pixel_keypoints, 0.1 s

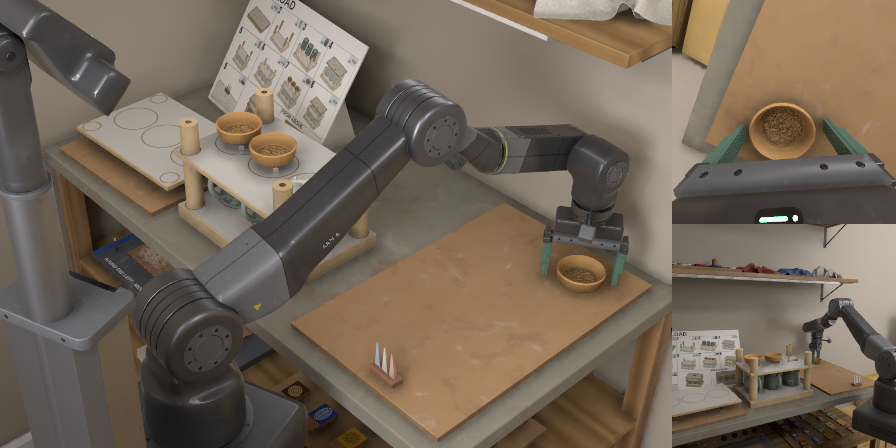R 426 85 1792, -1 81 59, -98 -13 17, 110. Base. Camera 1142, 1 -81 -58

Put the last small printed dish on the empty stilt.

R751487500768577501715566498 B500500500
